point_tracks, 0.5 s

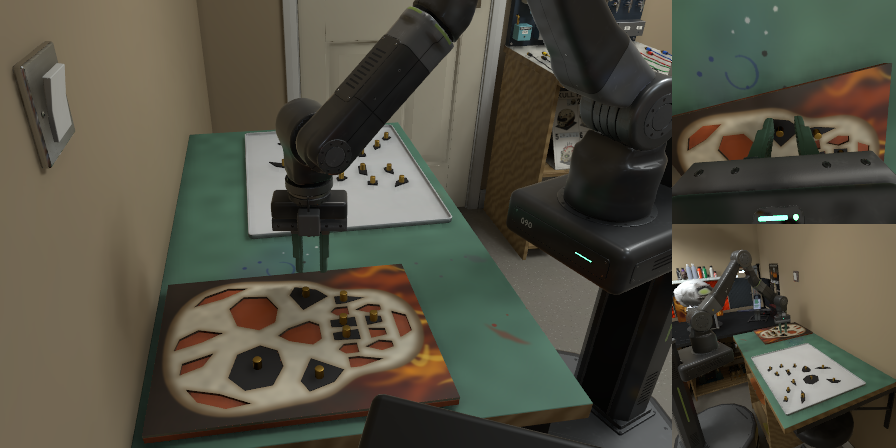R -39 62 899, 0 86 51, 100 0 -1, 27. Base. Camera 571, 0 -86 -51
0: (308.5, 195.2, 0.838)
1: (296.0, 262.2, 0.899)
2: (325.3, 262.2, 0.899)
base: (0.000, 0.000, 0.000)

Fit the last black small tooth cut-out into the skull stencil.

0: (336.7, 151.9, 0.949)
1: (323.9, 214.7, 1.009)
2: (350.0, 213.8, 1.011)
